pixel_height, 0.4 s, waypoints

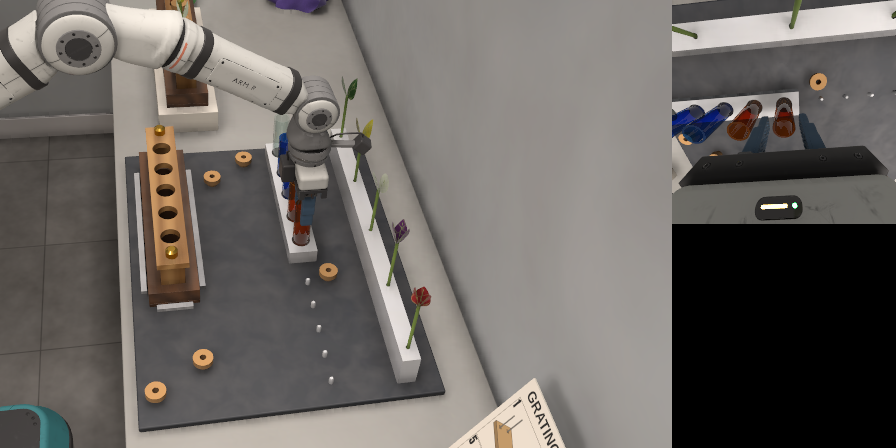R 40 1036 1076, 0 100 0, 20 0 -98, 42. Base. Camera 1154, 7 70 71, 100 -9 0

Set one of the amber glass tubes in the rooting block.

R303207118500500500494
